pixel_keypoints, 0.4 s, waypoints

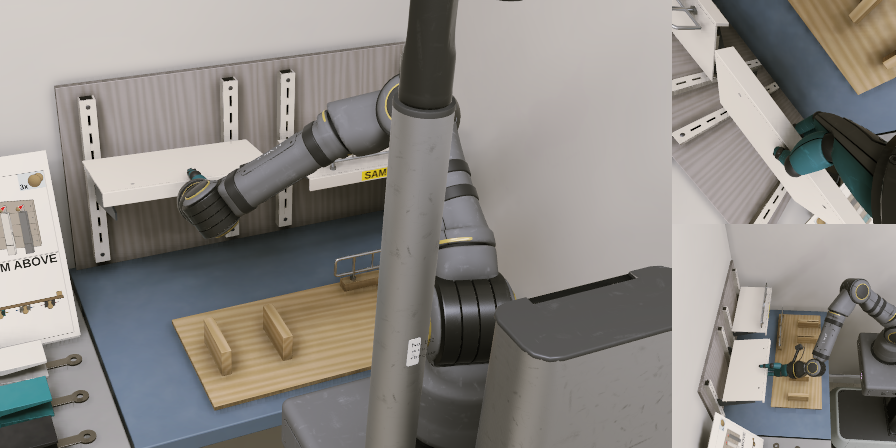R -230 -81 1508, -39 -69 62, -1 67 74, 1, tips 17 42 99, 18 57 107, 3 54 106. Base. Camera 1775, 4 -85 -53

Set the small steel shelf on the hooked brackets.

R375502507352417507352428505t503525479i499490499m501489496 B500500500
